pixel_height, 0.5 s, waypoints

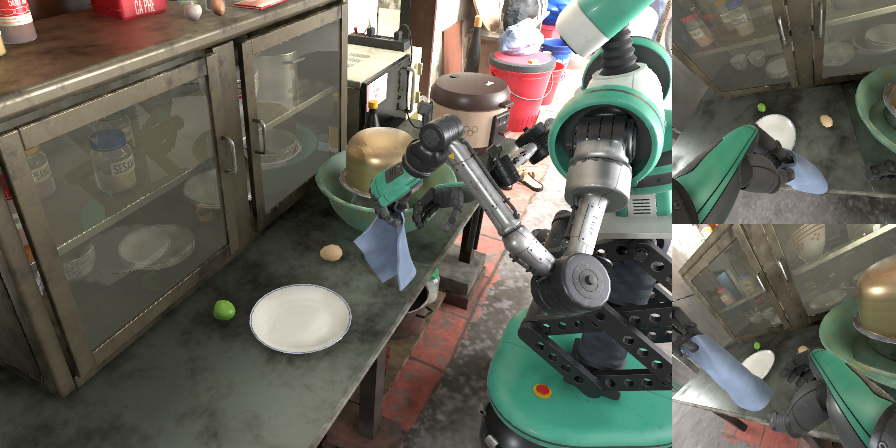R 220 686 1070, -43 47 -77, -87 1 49, 50, tips 15 14 124, 21 79 125, 4 80 126, -13 79 121, -28 82 109. L 119 577 945, 23 93 28, 97 -21 -7, 0, tips 15 -39 125, 23 -54 126, 3 -48 125, -12 -47 122, -27 -49 109. Camera 841, 0 54 84, 100 0 0

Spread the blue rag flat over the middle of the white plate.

R432222155500500500501t500500500i500500500m500500500r500500500l500499500 L395210264500500500500t501482494i498512496m501503498r500499500l500499500
